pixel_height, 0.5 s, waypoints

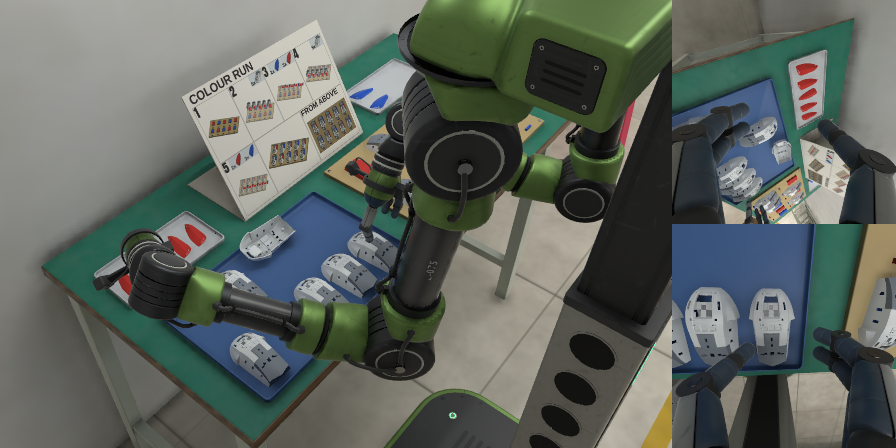R 90 973 983, 0 100 10, 55 -9 83, 64, tips 0 -41 145, 12 39 147, -12 40 146. L -310 868 753, -17 87 47, -46 -49 74, 75, tips 0 47 145, 12 -46 147, -12 -46 146. Base. Camera 1050, 0 70 71, 100 0 0

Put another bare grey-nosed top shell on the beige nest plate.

R377227074489518501501t500500500i500499500m500500500 L152273182500500500501t500500500i500499500m500500500 B500500500
